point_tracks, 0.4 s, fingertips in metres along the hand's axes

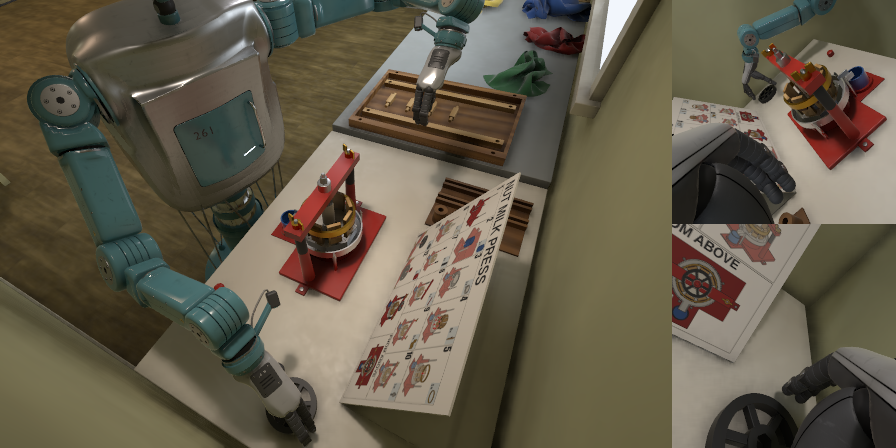R -81 311 616, 7 63 78, 63 57 -52, 96, tips 15 -12 123, 21 102 125, 4 106 125. L 205 -256 812, 7 62 78, 46 -71 53, 39, tips 15 -20 124, 21 -74 125, 4 -74 125. Base. Camera 1482, -6 -63 -78
0: (275.1, 381.9, 0.523)
1: (270.7, 374.6, 0.646)
2: (308.4, 430.3, 0.586)
3 thumb: (0.015, -0.012, 0.123)
4 index: (0.021, 0.102, 0.125)
5 middle: (0.004, 0.106, 0.125)
10: (431.4, 60.4, 0.719)
11: (428.0, 104.8, 0.828)
12: (419.7, 118.8, 0.796)
13 thumb: (0.015, -0.020, 0.124)
14 index: (0.021, -0.074, 0.125)
15 middle: (0.004, -0.074, 0.125)
base: (0.000, 0.000, 0.000)

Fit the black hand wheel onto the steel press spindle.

0: (277.4, 384.5, 0.538)
1: (272.8, 376.9, 0.661)
2: (309.7, 431.3, 0.601)
3 thumb: (0.015, -0.013, 0.123)
4 index: (0.021, 0.106, 0.124)
5 middle: (0.004, 0.107, 0.125)
